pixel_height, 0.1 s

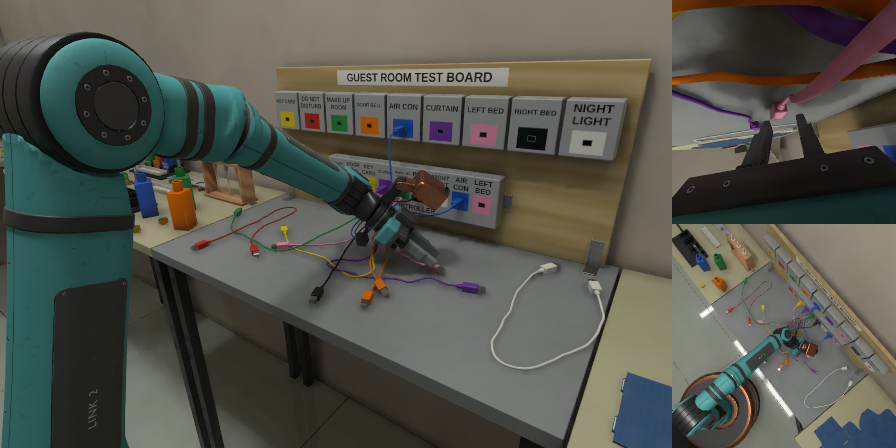R 178 413 771, 76 61 -25, 31 0 95, 34. Camera 446, -2 39 92, 100 5 0

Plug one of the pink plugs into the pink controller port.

R430256031498503498503
